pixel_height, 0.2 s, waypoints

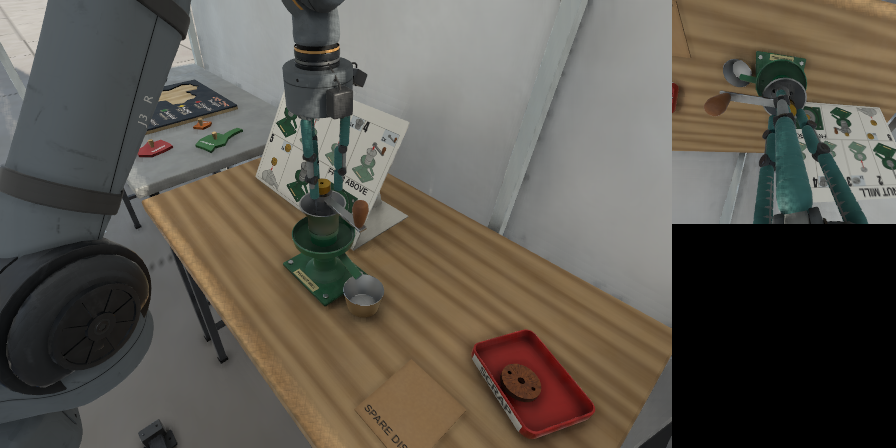R -26 348 546, 0 100 1, -100 0 -1, 39. Base. Camera 573, -1 63 78, 100 1 0

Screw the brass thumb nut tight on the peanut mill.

R321182225500440500500 B500500500
